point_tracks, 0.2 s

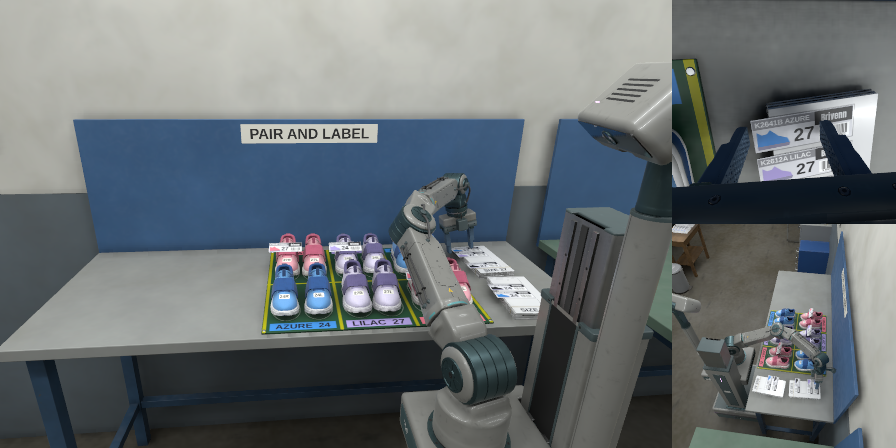R 418 76 1427, 19 91 36, 97 -23 7, 66. Base. Camera 585, 1 -94 -34
0: (455.9, 212.9, 1.383)
1: (446.8, 248.6, 1.424)
2: (470.9, 242.7, 1.430)
base: (0.000, 0.000, 0.000)

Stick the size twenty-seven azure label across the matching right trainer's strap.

0: (458.4, 212.1, 1.383)
1: (449.2, 247.8, 1.423)
2: (473.3, 241.8, 1.430)
